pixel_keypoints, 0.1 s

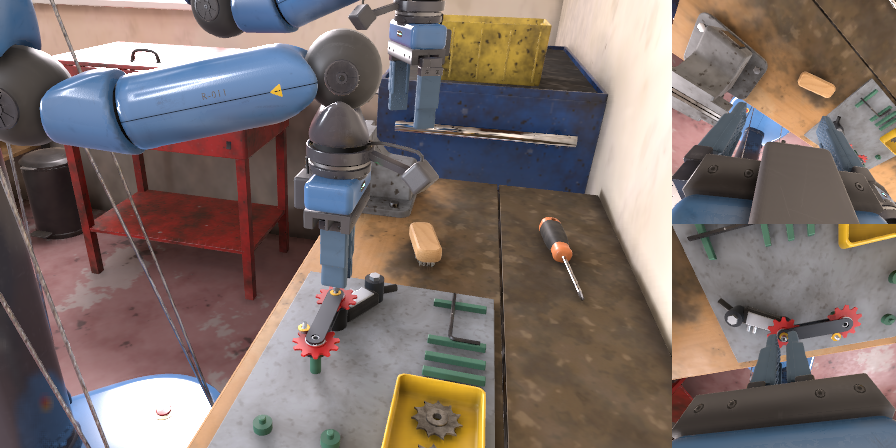R 1 54 611, -2 90 44, -26 42 -87, 13. L 110 -168 791, -2 89 45, 25 44 -86, 94. Base. Camera 1202, 2 -90 -45

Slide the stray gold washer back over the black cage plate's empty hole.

R501423496503560497494581497 L580201500 B500500500
